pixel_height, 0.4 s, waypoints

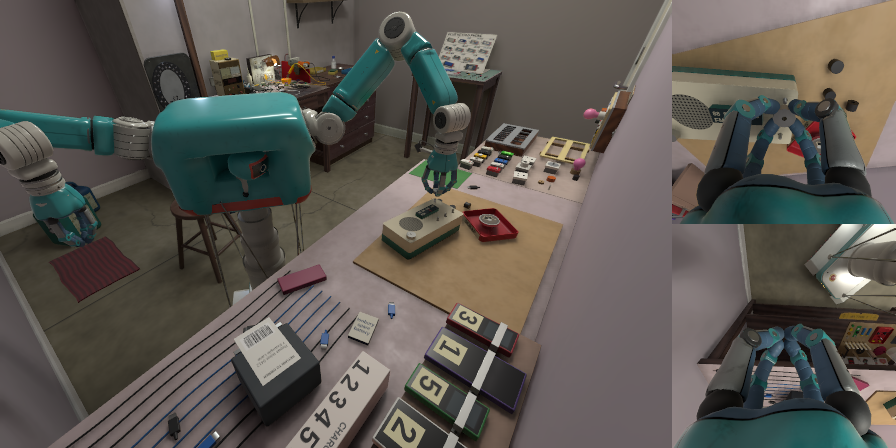R -561 421 521, 1 100 0, 99 0 16, 5, tips 0 -9 124, 9 0 124, 0 9 123, -9 0 123. L 289 487 803, 0 100 0, 9 0 100, 18, tips 0 16 122, 15 0 122, 0 -15 122, -16 0 122. Base. Camera 598, -1 60 80, 100 2 0

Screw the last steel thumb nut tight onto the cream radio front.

R081238177500500500499t500500500i500500500m500500499r500500500 L435194095500467499486t500488494i483500490m500517491r517500491 B500500500
